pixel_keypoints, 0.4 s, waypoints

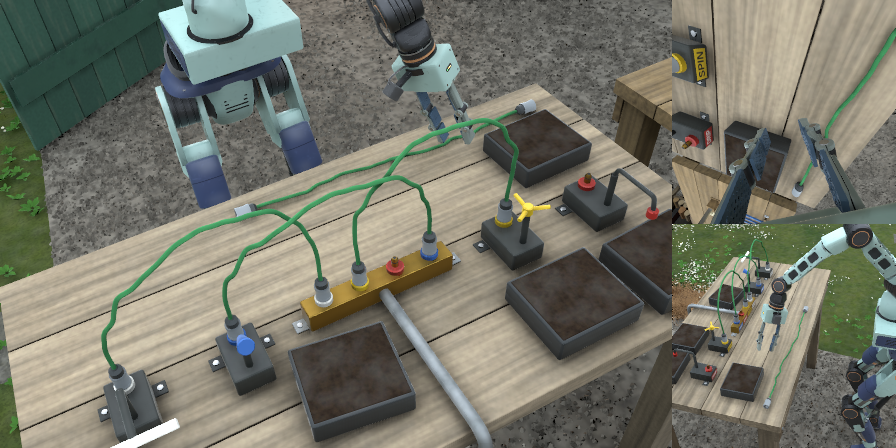R 224 -177 1288, 43 65 63, -75 -13 65, 46. Base. Camera 900, -9 -70 -71

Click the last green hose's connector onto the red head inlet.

R631263550670322552646308554
